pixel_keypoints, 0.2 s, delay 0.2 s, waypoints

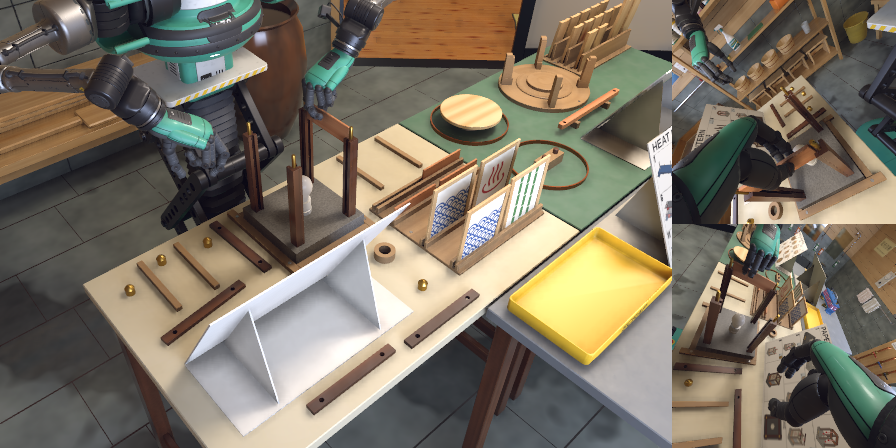R -244 -96 1081, -2 73 68, 96 -18 22, 38, tips 15 21 124, 24 73 125, 6 73 125, -10 40 66, -21 39 59. L -35 -242 1326, -2 75 66, 75 -43 50, 1, tips 15 -39 124, 24 -54 125, 5 -54 125, -10 -43 56, -22 -42 51. Base. Camera 980, 1 -74 -67

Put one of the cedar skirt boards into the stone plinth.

R351329500342422499378413500t500500500i500500499m499500499r500500500l500500500 L483300537485369534481373536t501485494i498508496m501507497r500501500l501501501 B500500500
